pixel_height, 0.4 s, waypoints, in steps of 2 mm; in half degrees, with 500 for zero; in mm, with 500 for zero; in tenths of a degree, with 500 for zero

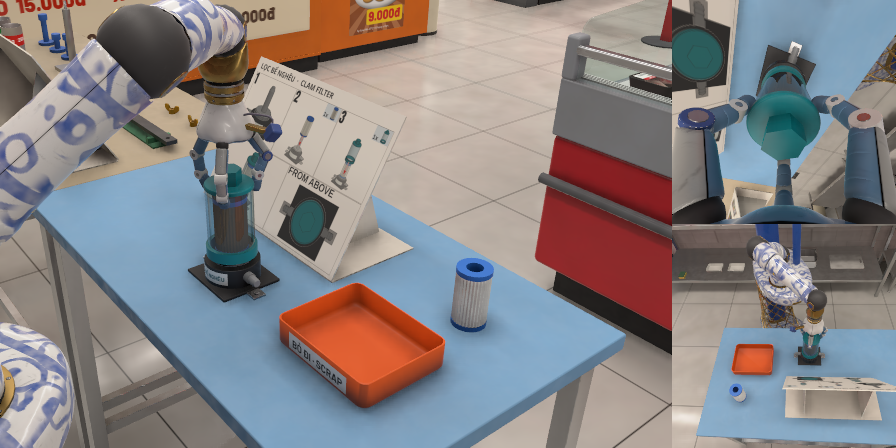R -159 532 1096, 0 100 0, -88 0 -47, 70, tips 0 -43 146, 36 22 146, -38 22 146. Base. Camera 1498, 1 48 88, 100 -2 0

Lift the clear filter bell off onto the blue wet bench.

R228186484500408500486t500528491i468479486m534480485 B500500500
